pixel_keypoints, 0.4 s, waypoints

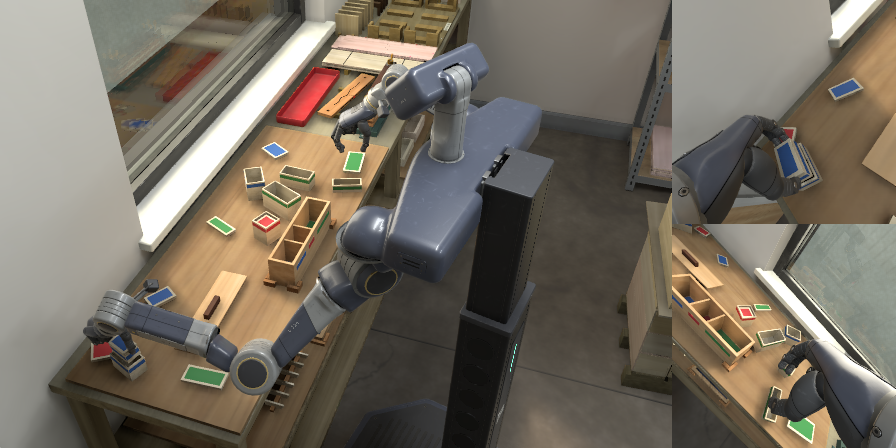R 46 -215 1941, 2 76 64, -100 -5 9, 43, tips 15 17 125, 23 76 125, 7 76 125, -10 41 66, -22 39 60. L -486 267 1573, 12 71 69, 76 38 -53, 55, tips 15 -12 124, 24 -82 125, 7 -82 125, -10 -43 55, -22 -42 51. Base. Camera 2117, -2 -77 -64

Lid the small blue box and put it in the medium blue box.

R515329501525385501506384500t500501500i501499500m500500500r500500500l500500499 L268626502294685505279666500t501478497i499511499m499512498r500500500l500500500 B500500500
